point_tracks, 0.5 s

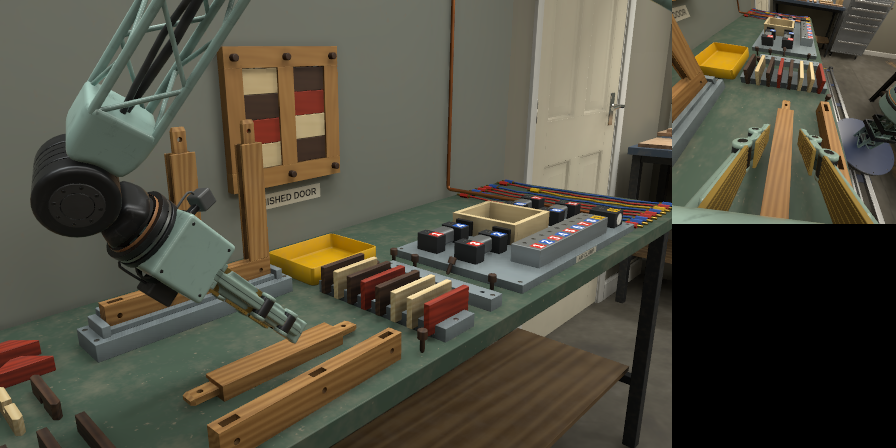R -89 137 807, 54 53 65, 68 18 -71, 56. Base. Camera 412, -3 -96 -28
0: (217.3, 279.5, 0.729)
1: (258.4, 310.1, 0.835)
2: (290.1, 326.2, 0.780)
base: (0.000, 0.000, 0.000)

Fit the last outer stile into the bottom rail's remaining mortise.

0: (218.9, 309.0, 0.739)
1: (258.3, 335.7, 0.845)
2: (290.2, 353.2, 0.791)
